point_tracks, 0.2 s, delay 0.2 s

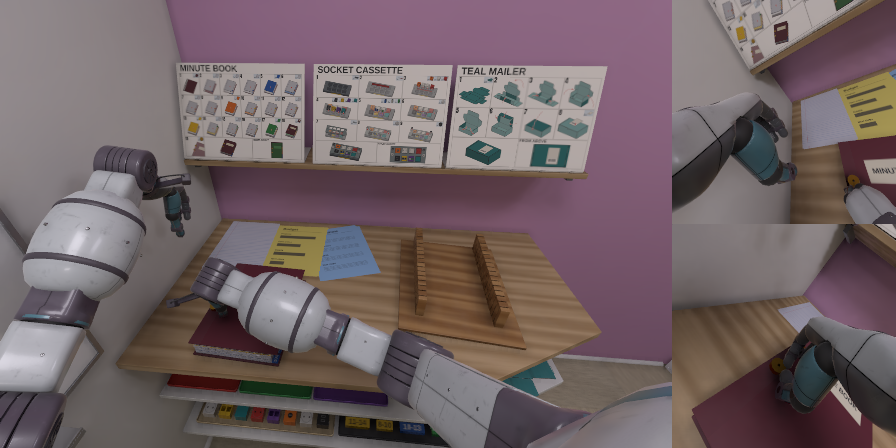R -326 238 874, -2 79 61, -34 -58 74, 0, tips 25 44 131, 28 69 133, 9 56 79. L -421 -5 821, -1 80 61, 25 59 -77, 52, tips 21 -22 153, 30 -94 154, 6 -94 154. Base. Head -26 34. Camera 737, 0 -83 -56
0: (213.3, 276.6, 0.801)
1: (222.7, 307.7, 0.866)
2: (222.2, 302.4, 0.881)
3: (0.025, 0.044, 0.131)
4: (0.028, 0.069, 0.133)
5: (0.009, 0.056, 0.079)
10: (165.9, 182.7, 0.749)
11: (178.5, 229.3, 0.794)
12: (182.3, 213.9, 0.849)
13: (0.021, -0.022, 0.153)
14: (0.030, -0.094, 0.154)
15: (0.006, -0.094, 0.154)
base: (0.000, 0.000, 0.000)
head: (-0.452, 0.593)

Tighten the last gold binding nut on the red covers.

0: (209.4, 277.5, 0.797)
1: (219.2, 308.7, 0.862)
2: (218.8, 303.3, 0.877)
3: (0.026, 0.058, 0.126)
4: (0.030, 0.058, 0.127)
5: (0.009, 0.055, 0.080)
10: (164.9, 182.9, 0.748)
11: (177.6, 229.5, 0.793)
12: (181.5, 214.1, 0.849)
base: (0.000, 0.000, 0.001)
